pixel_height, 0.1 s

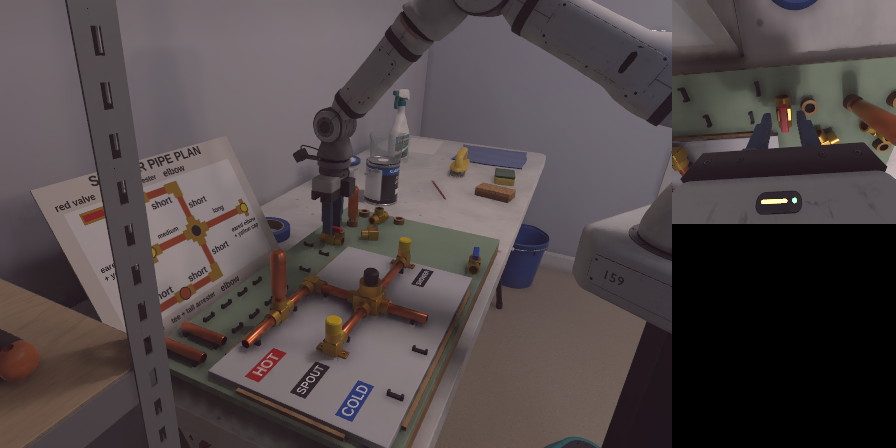R 4 422 950, 0 100 0, 45 0 89, 36. Base. Camera 509, 1 40 91, 100 -3 0

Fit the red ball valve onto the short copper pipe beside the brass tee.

R331231069500501500500
